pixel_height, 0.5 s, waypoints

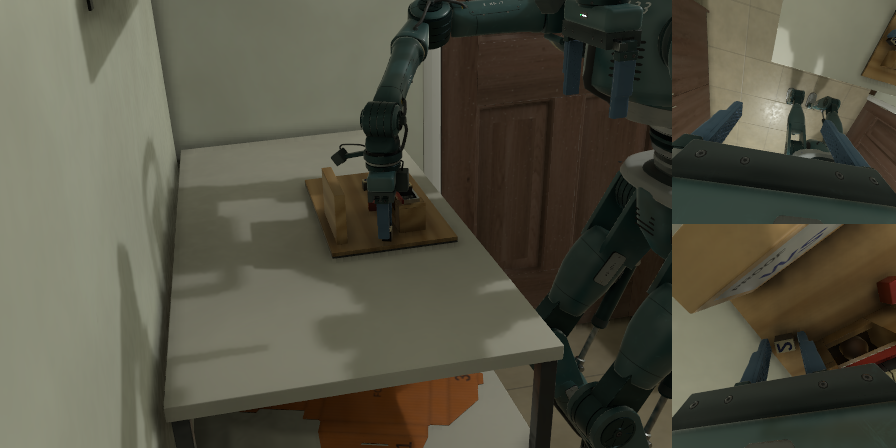R 58 582 1214, 0 100 0, 16 0 99, 38. L 326 271 930, 0 100 0, -20 0 98, 110. Base. Camera 618, -3 42 90, 100 6 0

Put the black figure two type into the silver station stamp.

R385227035500500500464 B500500500
